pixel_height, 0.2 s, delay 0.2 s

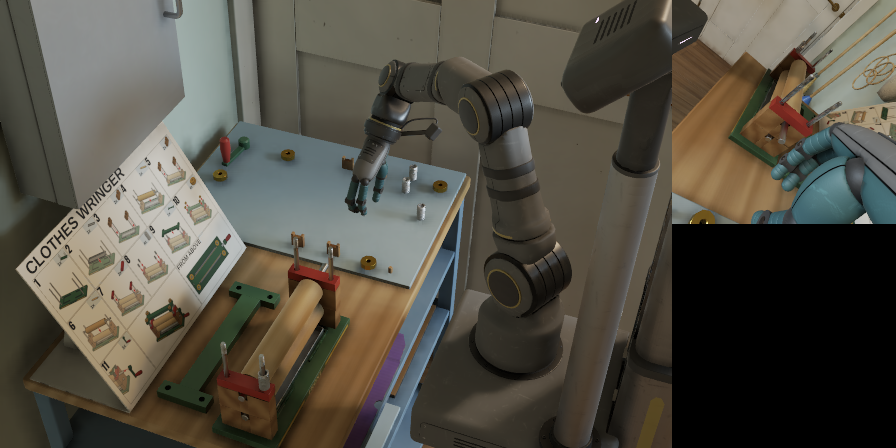R 47 1089 1330, -1 100 -1, -61 -1 -79, 29, tips 13 18 104, 18 60 106, 3 60 106. Base. Camera 1249, -1 65 76, 100 1 0

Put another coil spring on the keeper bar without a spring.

R403193105500508499501t500500500i500500500m500500500 B500500500
